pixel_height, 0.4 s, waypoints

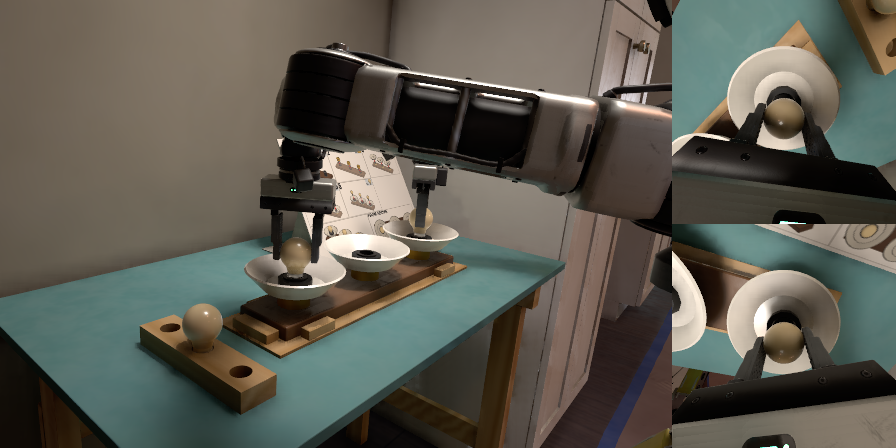R 199 250 1041, 0 100 0, 22 0 97, 50. L -50 249 754, 0 100 -1, -99 0 10, 50. Base. Camera 367, 1 25 97, 100 -6 0

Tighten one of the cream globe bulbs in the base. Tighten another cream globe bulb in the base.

R420218117500607501492 L296252118500606499492
